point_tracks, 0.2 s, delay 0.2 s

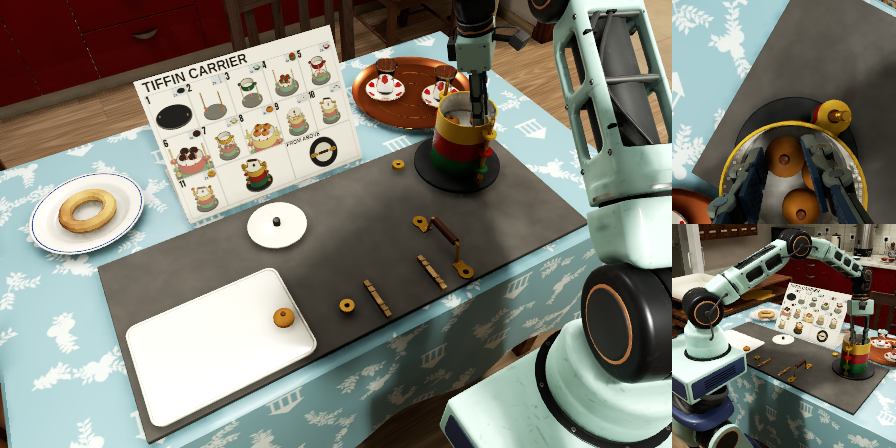R 296 -229 1062, 24 68 70, -29 73 -61, 35. Base. Camera 829, -2 -65 -76
0: (476.1, 58.7, 0.979)
1: (480.8, 103.2, 1.079)
2: (477.5, 119.5, 1.045)
base: (0.000, 0.000, 0.000)

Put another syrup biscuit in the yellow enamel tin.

0: (475.5, 67.2, 0.991)
1: (480.6, 108.1, 1.097)
2: (476.4, 129.0, 1.053)
